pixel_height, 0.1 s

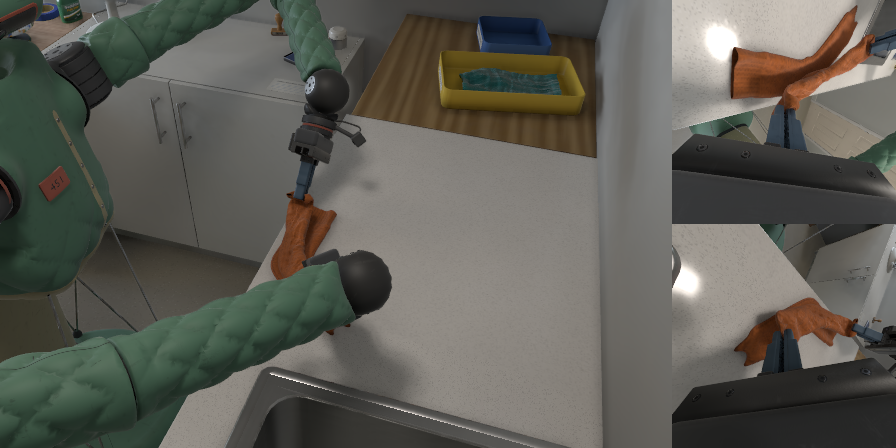R -27 769 692, -33 75 58, -38 -67 64, 3. L -58 767 953, -24 75 -62, -28 -67 -69, 3. Base. Camera 840, 1 66 75, 100 -2 0

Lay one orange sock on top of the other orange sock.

R314294064498501500500 L302195064502500500497
